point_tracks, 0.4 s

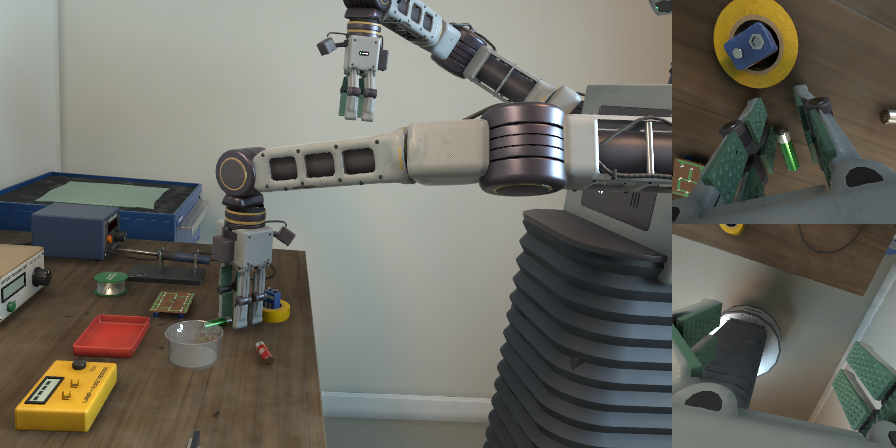R 36 -202 1066, -10 97 23, -8 -24 97, 112. L -156 142 912, -9 96 25, 68 24 -69, 29. Camera 389, 10 -97 -23
0: (360.4, 52.3, 1.037)
1: (358.0, 119.6, 1.002)
2: (350.0, 115.6, 1.129)
10: (243.2, 239.4, 0.882)
11: (248.3, 314.8, 0.895)
12: (231.3, 304.3, 0.929)

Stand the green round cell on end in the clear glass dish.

0: (360.5, 52.3, 1.037)
1: (358.1, 119.6, 1.002)
2: (350.0, 115.5, 1.129)
10: (241.4, 239.8, 0.886)
11: (246.4, 314.9, 0.899)
12: (230.0, 304.4, 0.934)
